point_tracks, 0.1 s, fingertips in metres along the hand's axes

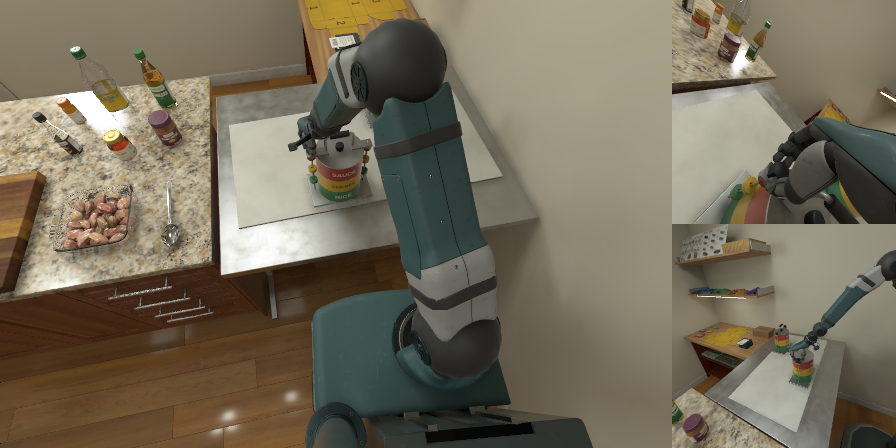R -77 -221 909, 0 47 88, -38 -82 43, 22, tips 15 27 124, 24 62 125, 6 65 125. Base. Head -4 62. Camera 934, 0 -47 -88
0: (305.2, 115.4, 0.803)
1: (311.1, 152.3, 0.900)
2: (306.2, 142.1, 0.918)
3 thumb: (0.015, 0.027, 0.124)
4 index: (0.024, 0.062, 0.125)
5 middle: (0.006, 0.065, 0.125)
base: (0.000, 0.000, 0.000)
head: (-0.074, 1.086)

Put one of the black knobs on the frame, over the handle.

0: (301.4, 114.0, 0.797)
1: (312.0, 151.9, 0.892)
2: (304.4, 139.9, 0.915)
3 thumb: (0.015, 0.023, 0.124)
4 index: (0.024, 0.069, 0.125)
5 middle: (0.006, 0.069, 0.125)
